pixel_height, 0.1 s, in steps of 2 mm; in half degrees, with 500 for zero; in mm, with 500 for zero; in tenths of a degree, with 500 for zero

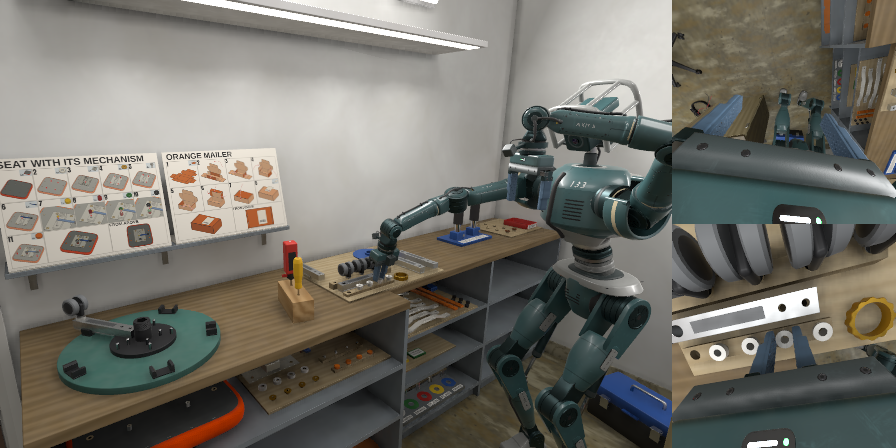R 168 585 1463, -15 97 21, 79 -1 61, 24. L 501 206 1059, 0 100 0, -24 0 97, 110. Base. Camera 1408, 0 25 97, 100 -1 0

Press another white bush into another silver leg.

R378274415500500500476 L525199601 B500500500
